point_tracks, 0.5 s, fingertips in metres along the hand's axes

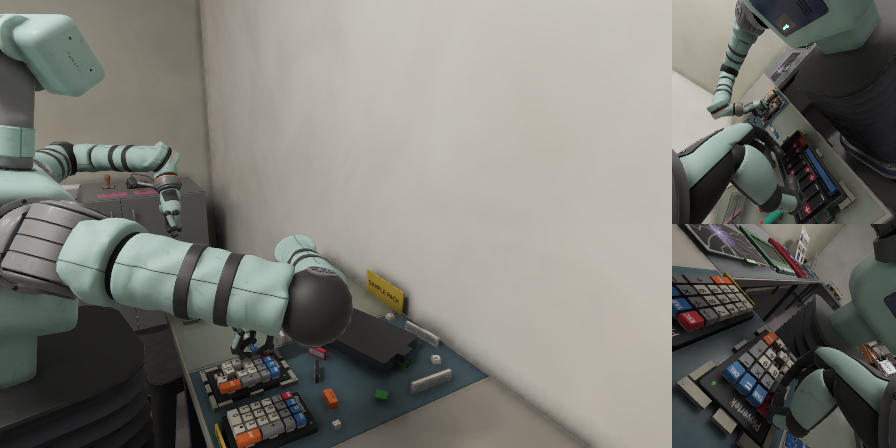R -154 249 763, -2 95 30, -87 13 -48, 5, tips 15 26 91, 15 50 92, 5 37 54. L -409 29 1014, -2 95 30, -55 -26 79, 17, tips 14 -19 91, 14 -60 92, 5 -37 62. Base. Camera 1297, 2 -95 -30
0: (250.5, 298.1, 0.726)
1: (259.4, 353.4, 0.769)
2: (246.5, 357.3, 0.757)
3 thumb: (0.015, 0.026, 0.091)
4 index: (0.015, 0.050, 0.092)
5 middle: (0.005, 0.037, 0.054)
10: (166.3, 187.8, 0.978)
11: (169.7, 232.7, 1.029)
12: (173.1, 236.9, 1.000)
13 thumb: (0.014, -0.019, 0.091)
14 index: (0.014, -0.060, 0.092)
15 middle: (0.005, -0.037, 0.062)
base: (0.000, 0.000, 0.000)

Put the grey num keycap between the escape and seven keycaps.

0: (249.2, 297.2, 0.727)
1: (260.3, 352.7, 0.769)
2: (245.6, 357.2, 0.755)
3 thumb: (0.015, 0.023, 0.091)
4 index: (0.015, 0.053, 0.092)
5 middle: (0.005, 0.038, 0.054)
10: (166.3, 187.8, 0.978)
11: (169.6, 232.7, 1.029)
12: (173.1, 236.9, 1.000)
14 index: (0.013, -0.060, 0.092)
